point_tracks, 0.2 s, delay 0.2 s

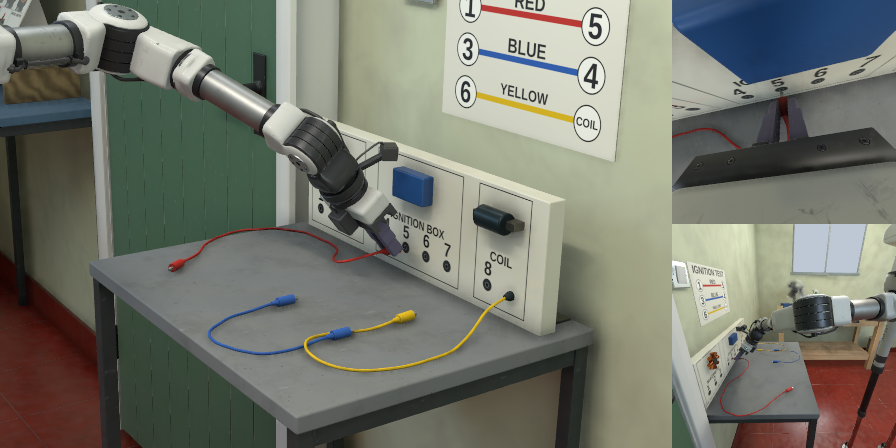R 82 32 1719, 51 64 57, 56 26 -79, 12. Base. Camera 1405, 2 -95 -31
0: (349.0, 192.5, 1.650)
1: (382.2, 240.9, 1.732)
2: (394.7, 246.8, 1.706)
base: (0.000, 0.000, 0.000)

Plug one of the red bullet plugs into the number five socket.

0: (355.1, 191.4, 1.655)
1: (390.3, 240.8, 1.732)
2: (398.2, 244.4, 1.716)
